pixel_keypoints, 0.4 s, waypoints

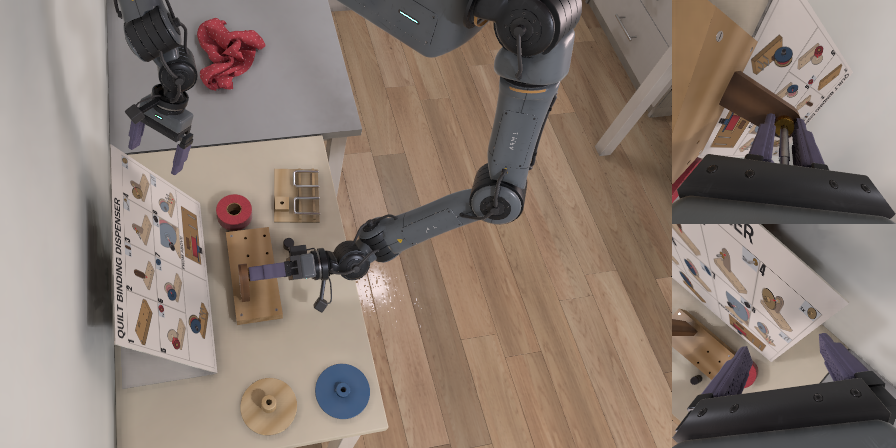R -371 -143 1275, -36 70 61, -86 -51 7, 94. L -170 104 1295, -98 12 -18, 17 -10 -98, 27. Base. Camera 1299, 9 -49 -87

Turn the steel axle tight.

R332324500 L474561500419567514419578487 B500500500
